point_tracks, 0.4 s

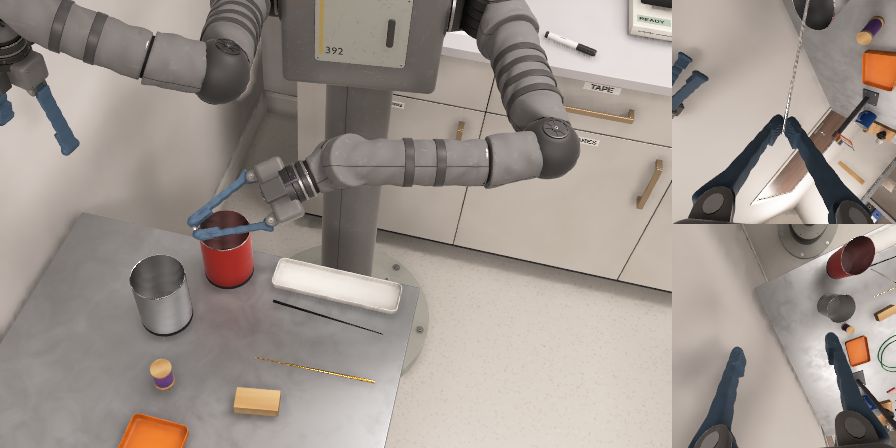R -494 -154 1244, -3 64 77, 88 38 -27, 124. L -216 5 1185, -91 41 -1, 41 91 -8, 4. Camera 1267, 3 -64 -77
0: (14.3, 72.0, 1.152)
1: (2.5, 114.6, 1.264)
2: (70.0, 144.8, 1.224)
10: (267.5, 195.0, 1.186)
11: (201.0, 233.4, 1.184)
12: (194.9, 219.5, 1.186)

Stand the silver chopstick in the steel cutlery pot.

0: (14.2, 72.0, 1.152)
1: (2.4, 114.6, 1.264)
2: (70.0, 144.8, 1.224)
10: (211.8, 196.2, 1.169)
11: (135.8, 208.9, 1.172)
12: (136.6, 197.5, 1.181)
